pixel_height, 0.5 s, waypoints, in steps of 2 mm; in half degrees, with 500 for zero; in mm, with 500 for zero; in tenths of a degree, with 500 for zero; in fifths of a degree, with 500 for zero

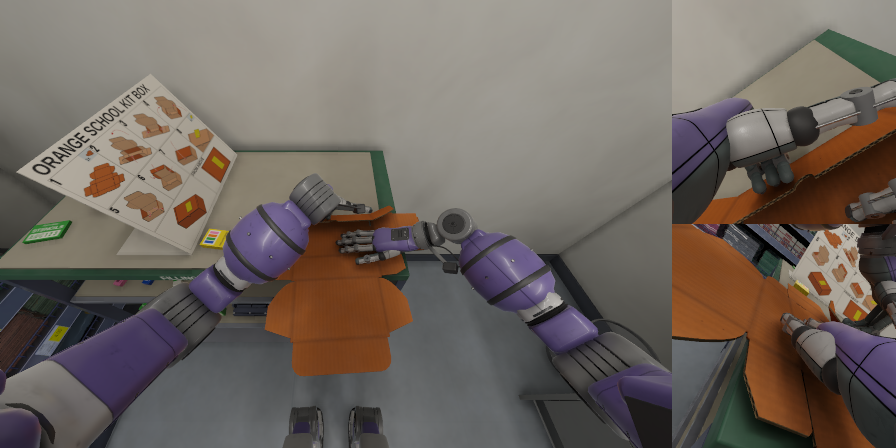R 103 534 296, -25 97 6, -96 -26 14, 30, tips 55 104 74, 27 143 97, 4 154 101, -18 145 97. L -26 469 397, 1 100 8, 6 8 -100, 8, tips 120 -12 55, 20 -33 106, 5 -37 105, -10 -36 102. Base. Head 0 52. Camera 1384, 0 79 62, 100 0 0

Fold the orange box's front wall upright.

R374263417497499490485t500500500i500496505m502473522r500497502 L325219451499501501505t500500500i501490507m500500500r501499501 B500500500 E501499
